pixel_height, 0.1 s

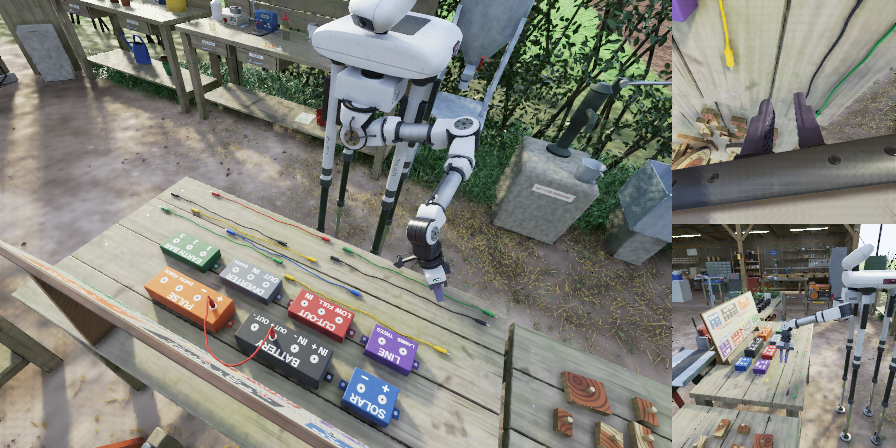R 366 735 478, 42 87 -25, 5 25 97, 22. Base. Camera 854, 7 71 71, 100 -9 0

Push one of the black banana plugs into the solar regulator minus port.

R457294108507515480500 B500500500
